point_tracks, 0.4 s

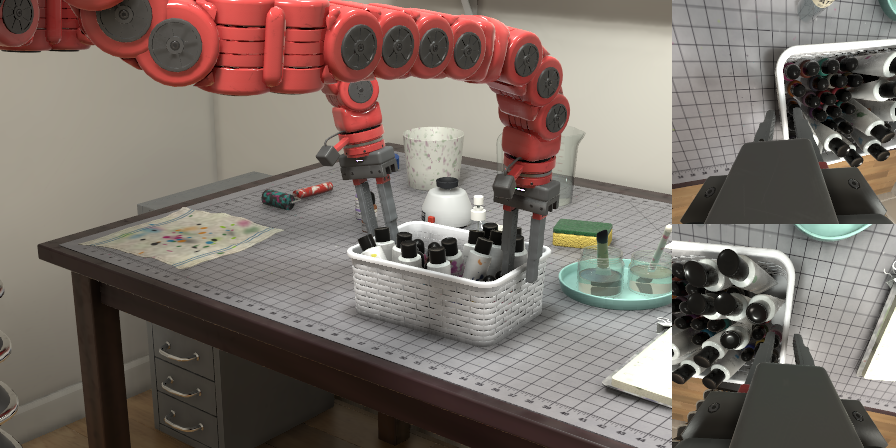R 259 64 1577, -2 92 39, 79 25 -56, 27. L 74 19 1737, 22 95 22, 77 -3 -64, 26. Camera 641, -2 -95 -30
0: (525.9, 189.2, 1.530)
1: (504.3, 264.0, 1.590)
2: (533.7, 273.2, 1.564)
10: (366.5, 160.8, 1.711)
11: (394.9, 235.0, 1.722)
12: (371.2, 235.7, 1.752)

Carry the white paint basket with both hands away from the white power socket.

0: (526.2, 189.1, 1.530)
1: (512.7, 266.5, 1.583)
2: (525.3, 270.5, 1.571)
10: (366.4, 161.0, 1.711)
11: (387.8, 235.4, 1.731)
12: (377.6, 235.7, 1.744)
